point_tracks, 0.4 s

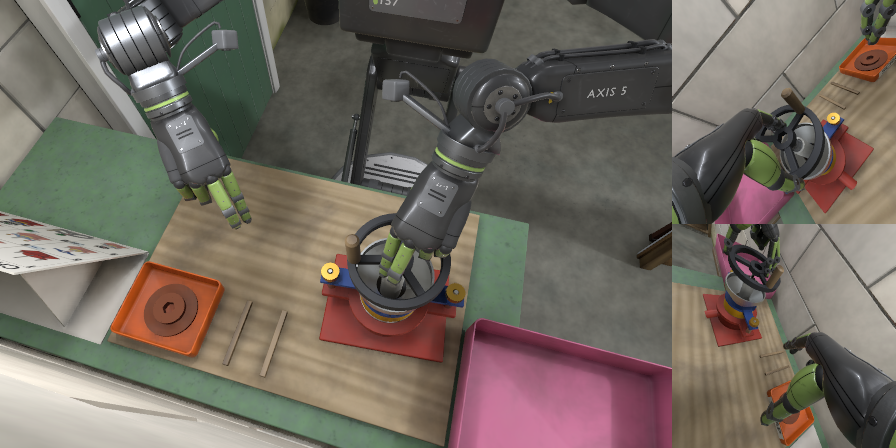R -166 -52 634, 4 47 88, 49 76 -43, 96, tips 15 -12 123, 24 106 124, 6 106 125, -10 41 67, -21 40 59. L 100 27 584, 3 46 89, 54 -76 37, 82, tips 15 1 125, 24 -98 127, 6 -95 126, -10 -43 56, -22 -41 51. Base. Camera 787, -3 -46 -89
0: (197.7, 136.2, 0.528)
1: (210.0, 161.1, 0.659)
2: (239.1, 217.6, 0.610)
3: (0.015, -0.012, 0.123)
4: (0.024, 0.106, 0.124)
5: (0.006, 0.106, 0.125)
6: (-0.010, 0.041, 0.067)
7: (-0.021, 0.040, 0.059)
10: (420.3, 198.2, 0.477)
11: (424.7, 214.6, 0.603)
12: (389.5, 272.4, 0.565)
13: (0.015, 0.001, 0.125)
14: (0.024, -0.098, 0.127)
15: (0.006, -0.095, 0.126)
16: (-0.010, -0.043, 0.056)
17: (-0.022, -0.041, 0.051)
base: (0.000, 0.000, 0.000)

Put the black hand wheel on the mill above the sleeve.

0: (197.8, 136.3, 0.528)
1: (210.1, 161.2, 0.659)
2: (239.2, 217.6, 0.609)
3: (0.015, -0.013, 0.123)
4: (0.023, 0.106, 0.124)
7: (-0.022, 0.039, 0.059)
10: (420.1, 199.8, 0.481)
11: (422.0, 220.0, 0.604)
12: (392.0, 268.9, 0.571)
13: (0.016, -0.028, 0.124)
14: (0.023, -0.088, 0.128)
15: (0.006, -0.078, 0.124)
17: (-0.021, -0.041, 0.051)
